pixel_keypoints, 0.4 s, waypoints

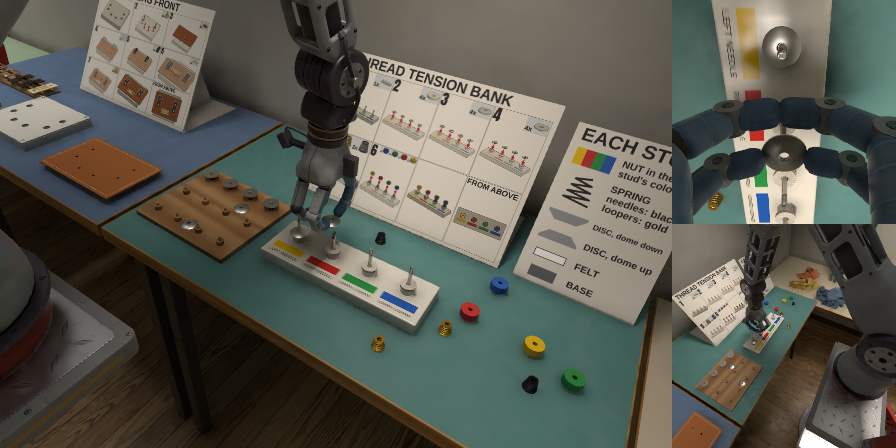R -23 -9 785, -7 78 62, 53 -50 69, 0, tips 18 -8 130, 18 4 130, -18 20 130, -18 -21 130. Base. Camera 575, 6 -78 -62

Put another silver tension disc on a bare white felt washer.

R493400497486498496493489496t500502499i500496498m500496498r500504498
